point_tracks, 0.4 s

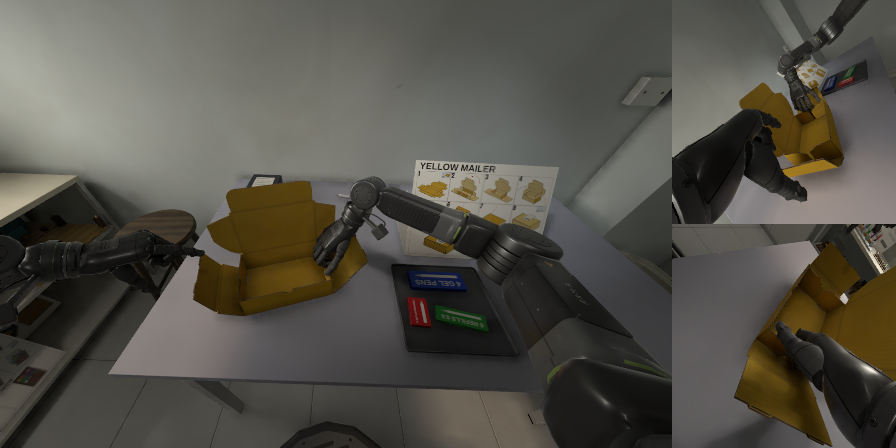R 16 103 641, 18 68 71, -94 33 -8, 0, tips 65 95 79, 23 80 104, 5 84 111, -13 78 106, -32 69 91. L -331 98 466, 40 51 76, -75 65 -5, 71, tips 15 12 123, 15 -106 123, 6 -43 75, -10 -40 66, -21 -39 60. Base. Head -15 36. Camera 562, 3 -74 -67
0: (333.1, 231.8, 0.555)
1: (344.0, 257.9, 0.642)
2: (337.4, 260.3, 0.640)
3: (0.065, 0.095, 0.079)
4: (0.023, 0.080, 0.104)
5: (0.005, 0.084, 0.111)
6: (-0.013, 0.078, 0.106)
7: (-0.032, 0.069, 0.091)
10: (108.7, 244.9, 0.375)
11: (158.5, 284.9, 0.464)
12: (193.1, 255.7, 0.469)
13: (0.015, 0.012, 0.123)
14: (0.015, -0.106, 0.123)
15: (0.006, -0.043, 0.075)
16: (-0.010, -0.040, 0.066)
17: (-0.021, -0.039, 0.060)
base: (0.000, 0.000, 0.000)
head: (-0.254, 0.621)

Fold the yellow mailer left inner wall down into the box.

0: (332.4, 235.9, 0.565)
1: (345.1, 260.9, 0.650)
2: (338.7, 263.5, 0.649)
3: (0.065, 0.096, 0.080)
4: (0.026, 0.082, 0.106)
6: (-0.015, 0.081, 0.107)
10: (83.4, 246.8, 0.398)
11: (144.7, 281.7, 0.488)
12: (170.3, 258.3, 0.468)
13: (0.016, 0.011, 0.123)
14: (0.015, -0.105, 0.124)
